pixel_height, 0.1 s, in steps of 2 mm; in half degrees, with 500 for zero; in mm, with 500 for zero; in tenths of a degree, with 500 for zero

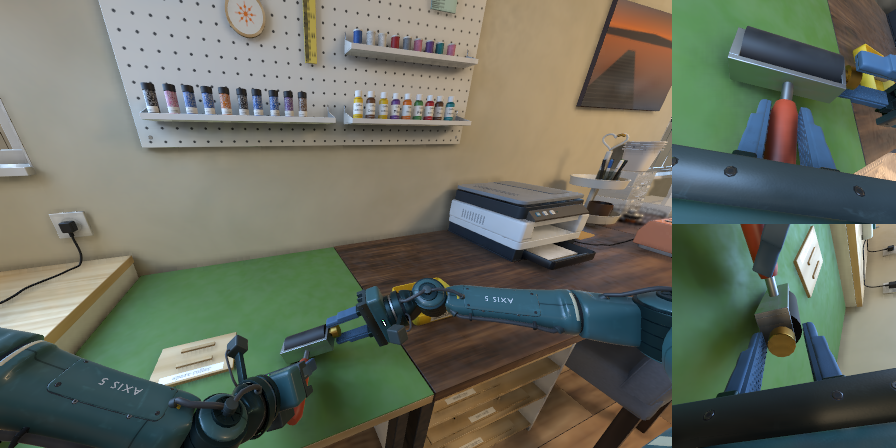R 2 393 371, -89 46 5, -46 -89 7, 38. L -65 428 309, 36 53 77, 86 -50 -6, 27. Base. Camera 1233, 0 36 93, 100 0 0

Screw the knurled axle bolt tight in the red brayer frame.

R336329420552474497500 L302367403501500500475 B500500500
